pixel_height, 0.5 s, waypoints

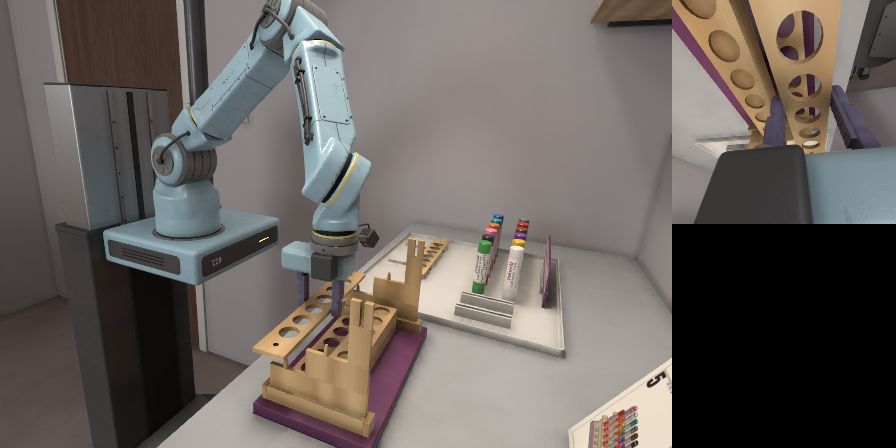R 6 286 536, 1 100 0, -91 1 41, 43. Base. Camera 382, 1 28 96, 100 -4 0

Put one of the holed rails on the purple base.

R337307093500500501490 B500500500
